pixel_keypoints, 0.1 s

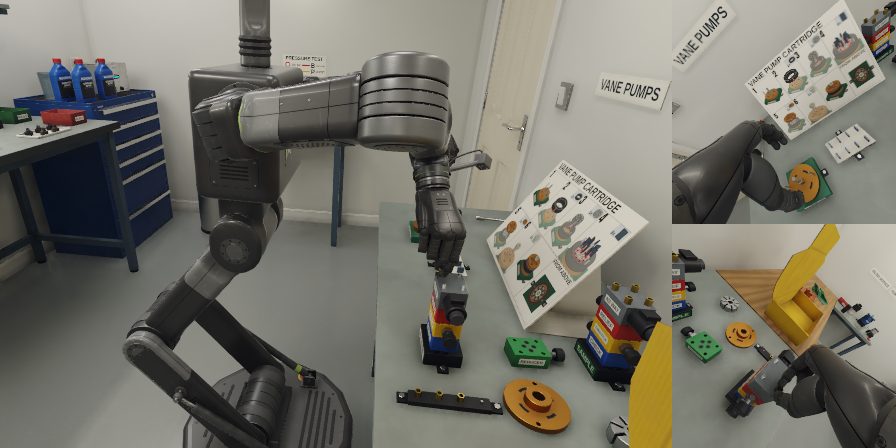R 189 76 714, -3 91 41, 12 42 -90, 0, tips 14 37 124, 16 57 125, 7 45 63, -10 43 56, -22 42 51. L 254 -163 1064, -3 91 41, -99 -8 9, 72, tips 15 -3 125, 23 -90 126, 6 -91 126, -10 -40 66, -22 -39 59. Base. Camera 530, 4 -91 -41

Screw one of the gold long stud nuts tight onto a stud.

R614469502602557504606568497t503512496i501490497m500499501r500499500l501500500 L600339500574406500613409500t500501500i500500500m500500500r500500500l500500500 B500500500
